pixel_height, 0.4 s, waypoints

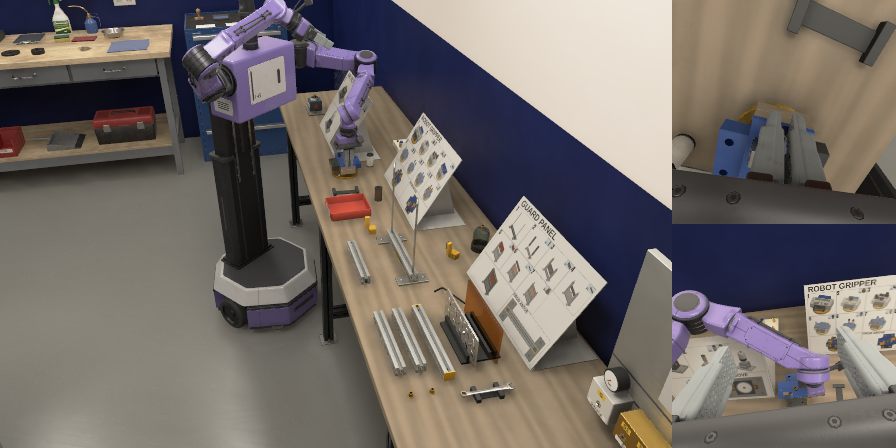R -49 579 2099, 79 57 23, 28 0 -96, 94. L 33 1056 2083, -1 100 0, -95 -1 -31, 8. Base. Camera 1138, -1 54 84, 100 2 0

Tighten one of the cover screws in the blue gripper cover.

R324040560 L345161082500625500492 B500500500
